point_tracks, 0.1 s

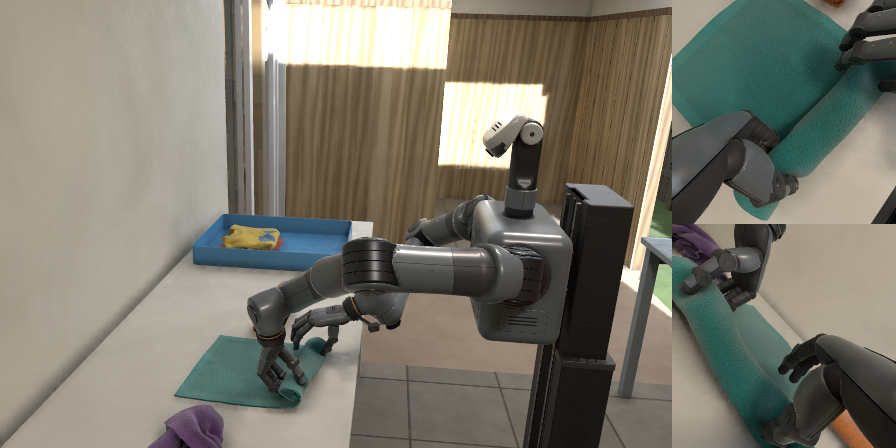R -67 321 1529, -41 85 33, -91 -34 -25, 59, tips 16 9 124, 27 85 125, 6 85 125, -16 85 121. L -93 371 1368, 64 75 14, 68 -48 -54, 12, tips 17 -33 124, 25 -61 125, 6 -61 125, -13 -55 121. Base. Camera 1605, 3 -95 -30
0: (328.2, 309.1, 1.490)
1: (323.2, 350.2, 1.539)
2: (295.4, 341.5, 1.519)
3: (0.016, 0.009, 0.124)
4: (0.027, 0.085, 0.125)
5: (0.006, 0.085, 0.125)
6: (-0.016, 0.085, 0.121)
10: (261.4, 344.7, 1.351)
11: (299.8, 379.6, 1.359)
12: (291.0, 384.1, 1.376)
13: (0.017, -0.033, 0.124)
14: (0.025, -0.061, 0.125)
15: (0.006, -0.061, 0.125)
16: (-0.013, -0.055, 0.121)
base: (0.000, 0.000, 0.000)

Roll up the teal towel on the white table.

0: (333.9, 313.0, 1.491)
1: (322.5, 352.3, 1.543)
2: (296.3, 340.4, 1.519)
3: (0.017, 0.008, 0.124)
10: (261.3, 344.7, 1.351)
11: (299.3, 379.8, 1.360)
12: (291.2, 384.0, 1.376)
13: (0.017, -0.035, 0.123)
14: (0.025, -0.059, 0.124)
15: (0.006, -0.059, 0.124)
